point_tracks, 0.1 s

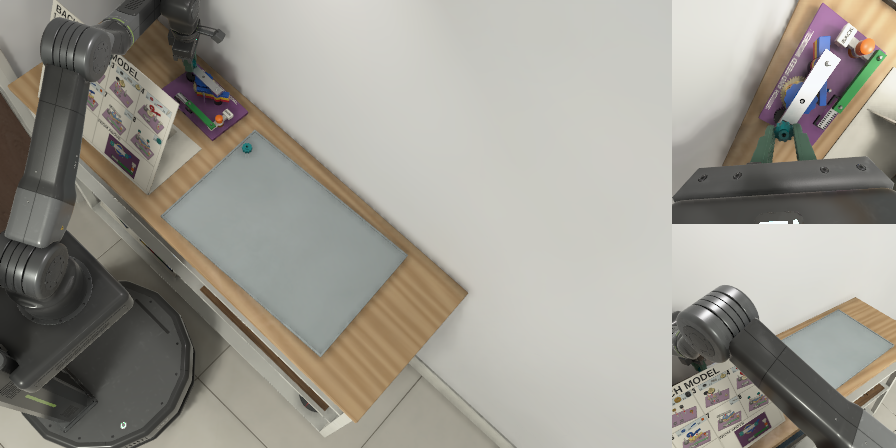R -390 -434 1689, -12 37 92, -15 91 -39, 25. Base. Camera 2376, 11 -37 -92
0: (185.1, 32.2, 1.579)
1: (191.7, 54.5, 1.698)
2: (187.6, 68.2, 1.681)
base: (0.000, 0.000, 0.000)

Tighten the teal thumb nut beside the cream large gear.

0: (185.7, 32.8, 1.578)
1: (192.7, 59.4, 1.693)
2: (187.8, 64.4, 1.685)
